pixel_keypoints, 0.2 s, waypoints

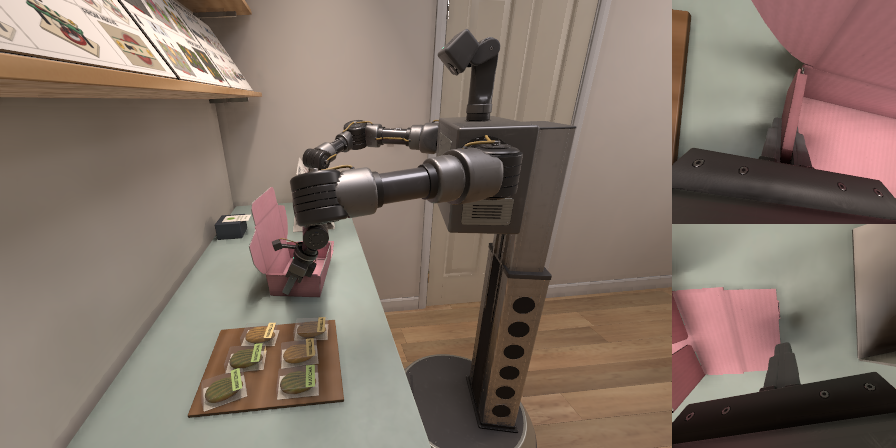R -72 21 1289, 3 93 36, -4 -35 93, 0. L -146 194 943, -43 82 39, 11 -38 92, 9. Base. Camera 552, -5 -93 -37

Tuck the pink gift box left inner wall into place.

R479473518481515519482513518 L467551501451594497450599506 B500500500
